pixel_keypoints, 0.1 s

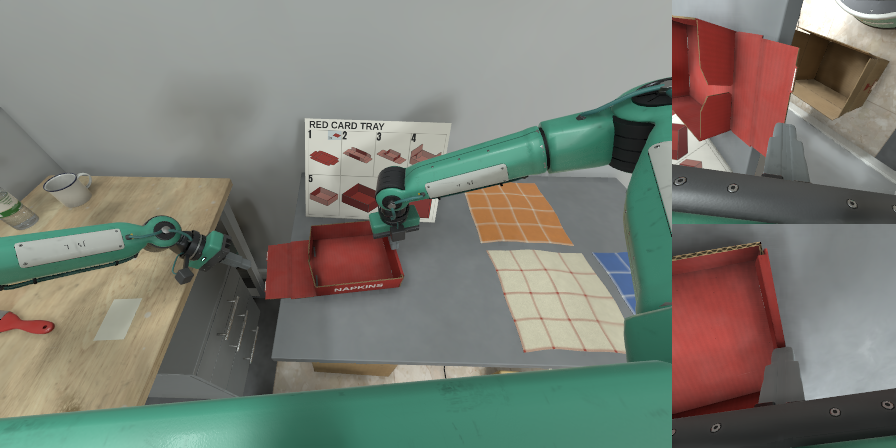R 156 54 713, 18 61 77, 98 -20 -6, 0. L -239 106 700, 68 40 61, -72 50 48, 0. Base. Head -4 50. Camera 1524, 0 -64 -77

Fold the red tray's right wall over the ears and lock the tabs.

R559478504548528493566525494 L364534502407560502411555502 B500500500
